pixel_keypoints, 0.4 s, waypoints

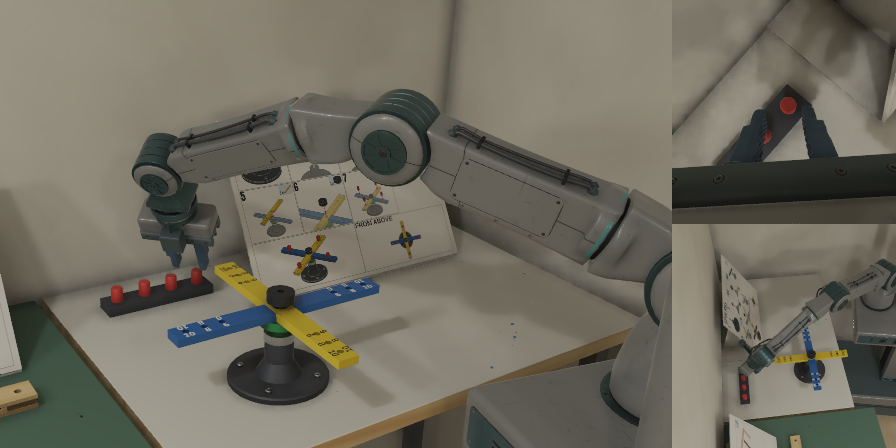R -231 57 1395, 4 62 78, 99 11 -13, 34. Camera 641, 5 -93 -37

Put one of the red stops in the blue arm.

R348500520345566519376571519
